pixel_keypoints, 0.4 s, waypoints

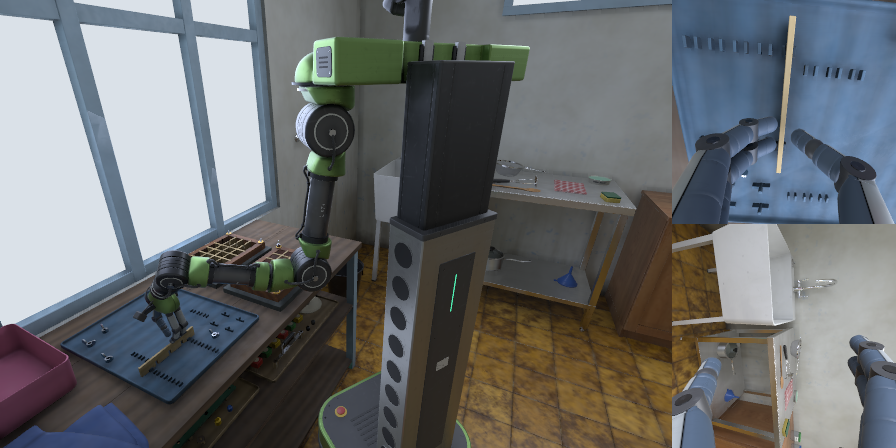R 513 -250 1592, 29 -12 95, 8 -99 -14, 126, tips 0 -75 146, 12 74 147, -12 74 147. L -458 305 952, 0 92 40, -90 -17 40, 14, tips 0 16 145, 12 -15 147, -12 -15 146. Base. Camera 721, -1 -92 -40

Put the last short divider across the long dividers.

R609417500i500500500m500500500 L329620512334670511342675511t500499500i500500499m500500500 B500500500
